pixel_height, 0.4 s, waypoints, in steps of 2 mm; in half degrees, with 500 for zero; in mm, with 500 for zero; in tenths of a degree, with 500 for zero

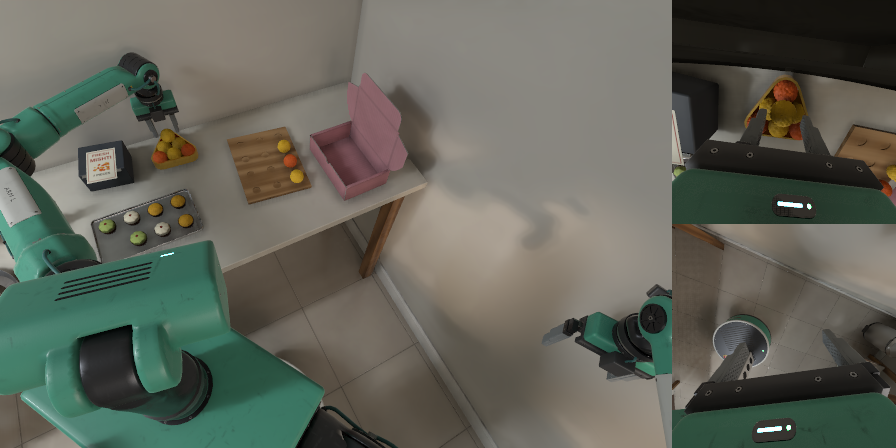R 504 661 135, 0 100 0, 87 0 -50, 110. L -441 861 814, 1 100 1, 91 -1 42, 51. Base. Camera 1785, 7 86 51, 100 -9 0

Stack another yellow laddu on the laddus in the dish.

R580356561500500500500 L191130479 B500500500
